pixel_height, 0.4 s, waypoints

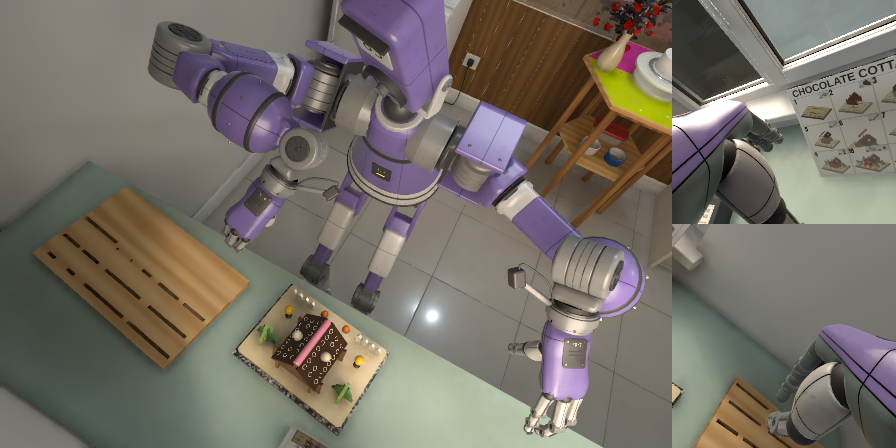R -67 733 441, -22 97 9, -59 -6 -80, 4, tips 15 33 124, 15 61 126, 7 43 74, -10 40 66. L 385 660 177, 0 100 0, -3 0 100, 96, tips 15 12 123, 21 -106 124, 4 -106 125, -13 -107 122. Base. Camera 1057, 12 82 56, 99 -14 0

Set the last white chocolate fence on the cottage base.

R240224357501500500501t500500500i500500500m500501499r500500500 L523386396500500500500
